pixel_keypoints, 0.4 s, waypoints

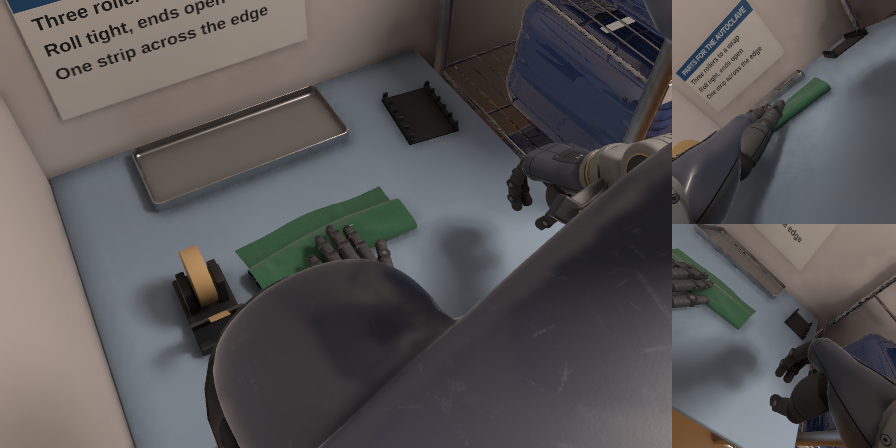R 266 -18 905, -1 56 83, -52 -71 47, 24, tips 15 28 125, 24 66 125, 6 66 125, -10 40 66, -21 39 59. L 42 106 956, -16 26 95, 41 90 -17, 30, tips 56 -104 75, 27 -144 97, 5 -153 102, -17 -145 97, -40 -123 85. Base. Camera 1643, -3 -62 -78

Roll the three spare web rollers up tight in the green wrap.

R719394501703494502685463499t500500500i500500500m500500500r500500500l500500500 L547590499535632499522589498t500500500i500500500m500500500r500500500l500500499 B500500500
